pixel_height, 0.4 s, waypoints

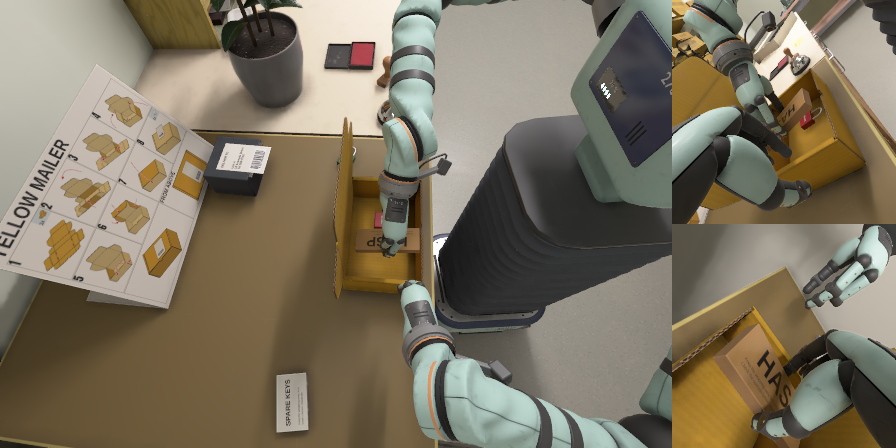R 55 580 243, -17 98 3, -11 1 -99, 27, tips 13 11 105, 13 64 105, 5 38 53. L 83 551 115, -4 98 20, 18 20 -96, 17, tips 12 -19 104, 13 -60 106, 5 -37 62. Base. Camera 680, -6 90 44, 100 7 0

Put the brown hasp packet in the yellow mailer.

R381250038500500500485t500512499i501488498m500500500 L409303130500500500501t500500500i500501500m500500500 B500500500
